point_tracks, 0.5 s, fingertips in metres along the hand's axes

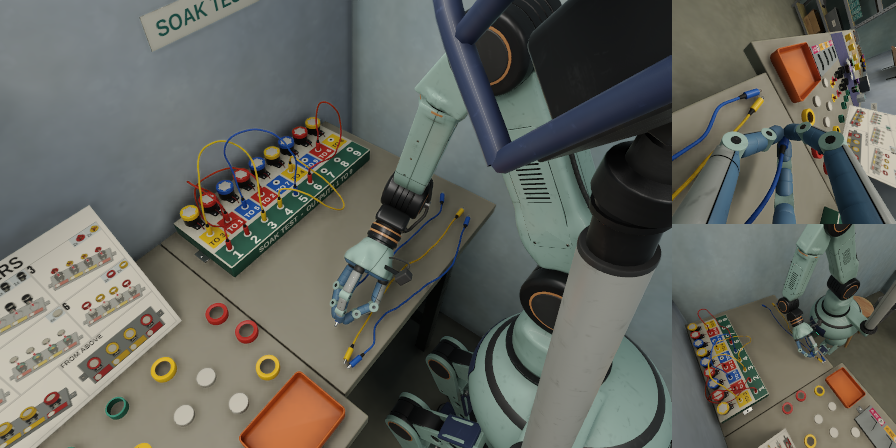R 12 166 805, -47 88 -2, -88 -47 -13, 5, tips 0 -9 145, 9 3 145, -11 7 146. Base. Camera 781, -3 -65 -76
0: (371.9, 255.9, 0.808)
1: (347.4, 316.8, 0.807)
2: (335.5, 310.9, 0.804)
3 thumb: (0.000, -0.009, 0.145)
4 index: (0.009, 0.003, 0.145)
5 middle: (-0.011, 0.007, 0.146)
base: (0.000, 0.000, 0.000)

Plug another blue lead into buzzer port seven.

0: (370.3, 247.5, 0.804)
1: (344.8, 307.6, 0.809)
2: (335.2, 302.9, 0.807)
3 thumb: (0.000, 0.004, 0.138)
4 index: (-0.008, -0.005, 0.134)
5 middle: (0.009, -0.003, 0.134)
